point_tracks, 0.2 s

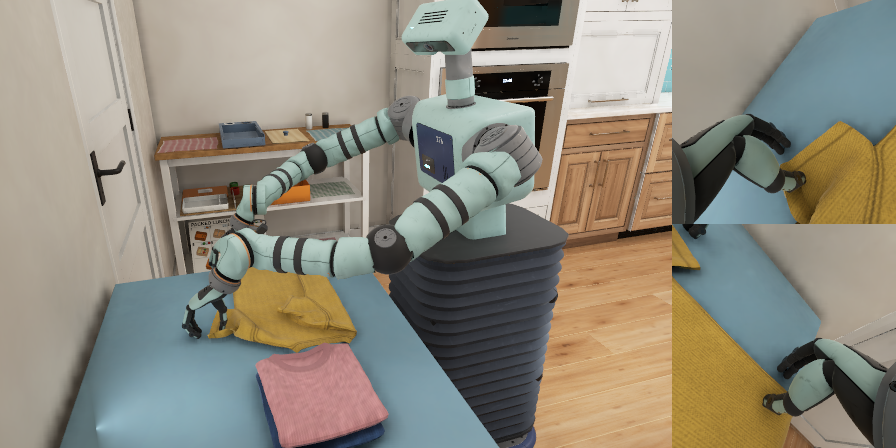R -282 121 1214, 8 91 40, -95 19 -23, 34, tips 12 16 104, 17 63 105, 3 62 105. L -268 222 971, 9 92 39, 98 -15 12, 36, tips 12 -15 104, 18 -64 105, 3 -63 105. Base. Camera 588, -2 -92 -39
0: (220.4, 227.6, 1.166)
1: (238.9, 266.6, 1.220)
2: (218.4, 270.9, 1.208)
3: (0.012, 0.016, 0.104)
4: (0.017, 0.063, 0.105)
5: (0.003, 0.062, 0.105)
10: (197.2, 278.8, 0.924)
11: (222.2, 325.7, 0.974)
12: (195.4, 330.2, 0.968)
13: (0.012, -0.015, 0.104)
14: (0.018, -0.064, 0.105)
15: (0.003, -0.063, 0.105)
base: (0.000, 0.000, 0.000)

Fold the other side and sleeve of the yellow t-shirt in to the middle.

0: (221.0, 228.6, 1.167)
1: (238.4, 267.6, 1.221)
2: (220.6, 271.5, 1.210)
3: (0.012, 0.021, 0.104)
4: (0.017, 0.059, 0.105)
5: (0.003, 0.058, 0.105)
10: (196.9, 280.0, 0.924)
11: (220.7, 326.9, 0.974)
12: (197.0, 331.1, 0.968)
13: (0.012, -0.019, 0.104)
14: (0.018, -0.061, 0.105)
15: (0.003, -0.059, 0.105)
